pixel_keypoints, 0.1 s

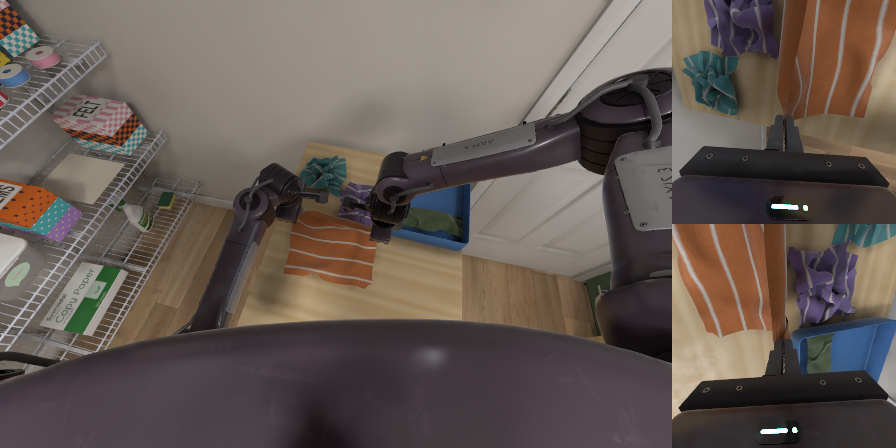R 121 11 742, 7 23 97, 23 -95 21, 2. L -108 -38 769, 6 23 97, -23 95 -21, 3. Base. Camera 1554, 0 -49 -87

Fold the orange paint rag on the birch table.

R547484522542505519543498517 L453455521463480519464473516
